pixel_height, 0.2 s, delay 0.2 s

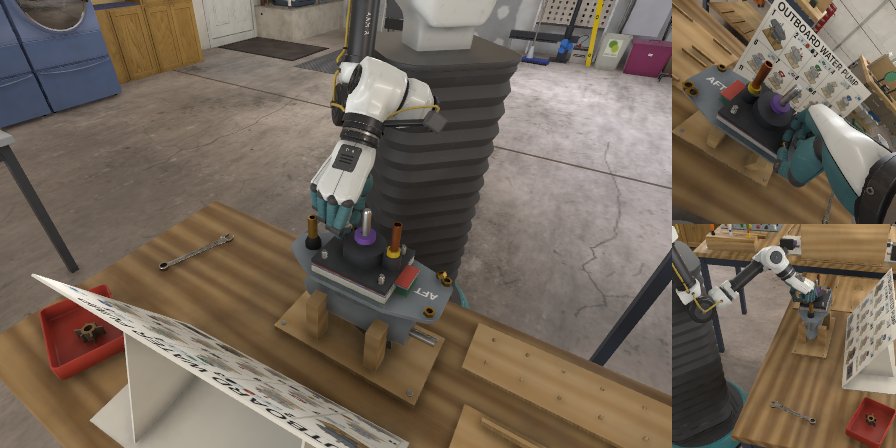R 24 369 463, 0 100 0, -47 0 -88, 3, tips 17 33 107, 18 59 109, 7 43 74, -9 40 66, -21 39 60. Base. Camera 562, 1 61 79, 100 -1 0

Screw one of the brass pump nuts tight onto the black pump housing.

R348230193500561500497t501516491i503485489m500500495r500500495l501501495 B500500500
